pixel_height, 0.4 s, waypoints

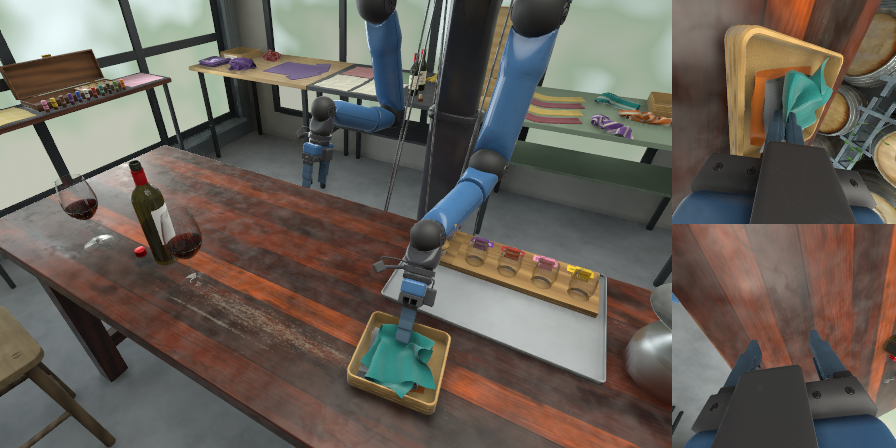R -76 591 1047, -15 97 -21, -57 -26 -78, 70. L 137 674 513, -26 74 -62, -29 -67 -69, 6. Base. Camera 724, -1 59 81, 100 1 0

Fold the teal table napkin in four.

R313180132 L403335048500500500501 B500500500
